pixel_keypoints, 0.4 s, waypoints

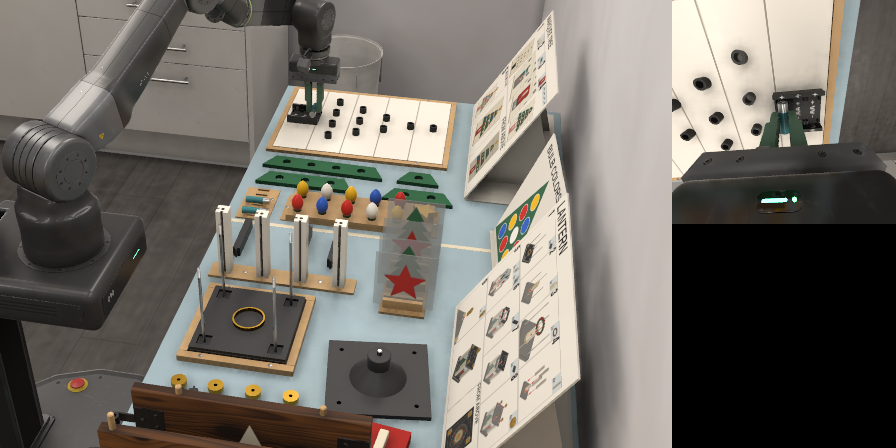R -51 -276 2139, -2 82 58, -98 -12 13, 13. Base. Camera 1041, 2 -82 -57

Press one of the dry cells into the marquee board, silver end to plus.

R478257502481327502474326501 B500500500
